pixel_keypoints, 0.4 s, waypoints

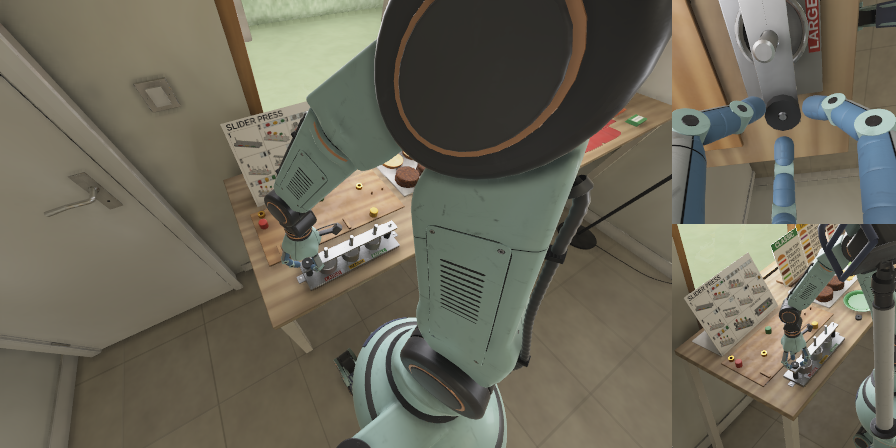R -81 102 622, 1 58 82, -19 80 -57, 36, tips 0 -26 147, 23 13 147, -22 13 147. Base. Head -30 55. Camera 670, 0 -58 -82

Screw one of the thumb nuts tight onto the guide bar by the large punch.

R464520506464542503476567507t500501500i500500500m501500500 B500500500
